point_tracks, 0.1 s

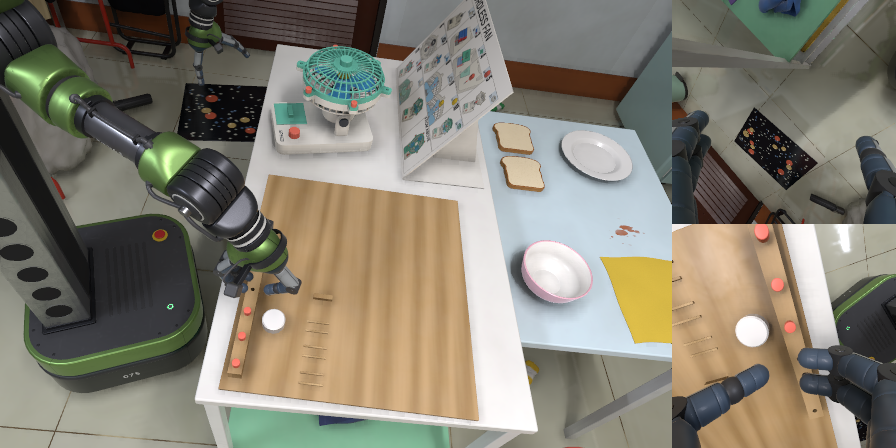R -130 106 790, -14 60 79, -95 -30 6, 23, tips 0 -21 130, 12 19 131, -12 19 131. L -320 -445 1353, 21 41 89, -80 59 -8, 126, tips 0 75 145, 12 -74 147, -12 -74 147. Base. Camera 1578, 11 -61 -79
0: (256.9, 247.0, 0.695)
1: (268.5, 291.6, 0.789)
2: (244.0, 283.5, 0.792)
3: (0.000, -0.021, 0.130)
4: (0.012, 0.019, 0.131)
5: (-0.012, 0.019, 0.131)
10: (202.0, 32.4, 1.247)
11: (200.0, 79.6, 1.347)
12: (242.7, 50.4, 1.360)
13: (0.000, 0.075, 0.145)
14: (0.012, -0.074, 0.147)
15: (-0.012, -0.074, 0.147)
base: (0.000, 0.000, 0.000)

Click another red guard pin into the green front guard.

0: (250.2, 260.9, 0.700)
1: (260.4, 303.6, 0.794)
2: (236.4, 294.8, 0.796)
5: (-0.012, 0.020, 0.131)
10: (202.0, 32.4, 1.247)
11: (199.9, 79.5, 1.347)
12: (242.6, 50.4, 1.360)
